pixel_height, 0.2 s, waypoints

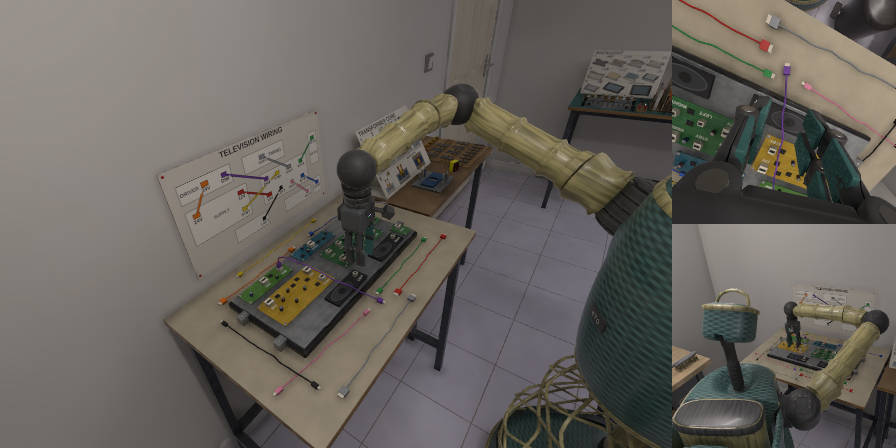R 24 549 687, 0 100 0, -48 0 -88, 40. Base. Camera 718, -4 55 83, 100 7 0

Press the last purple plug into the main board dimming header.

R379258153491457469500 B500500500
